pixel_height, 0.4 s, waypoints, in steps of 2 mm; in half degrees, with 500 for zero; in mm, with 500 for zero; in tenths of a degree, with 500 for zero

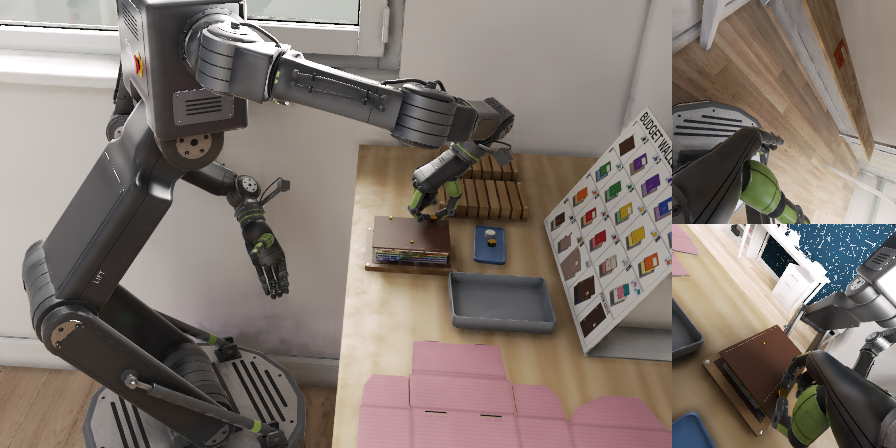R 210 790 1361, 0 100 0, -97 0 -24, 3, tips 18 34 106, 21 59 108, 7 45 62, -10 42 56, -22 41 51. L -112 1008 1491, 2 8 -100, -54 -84 -7, 96, tips 15 12 123, 21 -106 124, 4 -106 125, -13 -107 122, -28 -104 102. Base. Camera 1616, 2 51 86, 100 -3 0

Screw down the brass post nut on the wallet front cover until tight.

R432220412501600500497t501513493i500487492m500500501r500500500l500500500 L268271304 B500500500
